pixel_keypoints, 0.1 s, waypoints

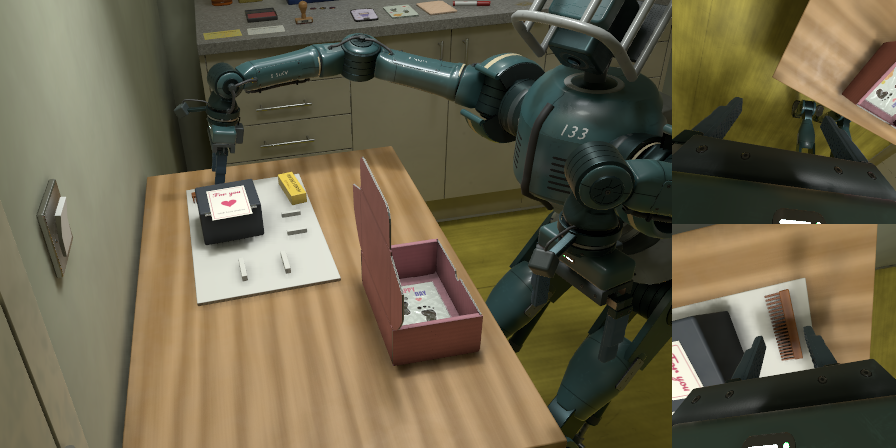R -256 -112 1498, -15 86 49, -24 -52 82, 54. L 296 123 863, 5 84 54, -44 -46 77, 110. Base. Camera 760, -5 -84 -54

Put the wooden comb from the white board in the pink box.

R388375515386461515383437514 L747527499 B500499500
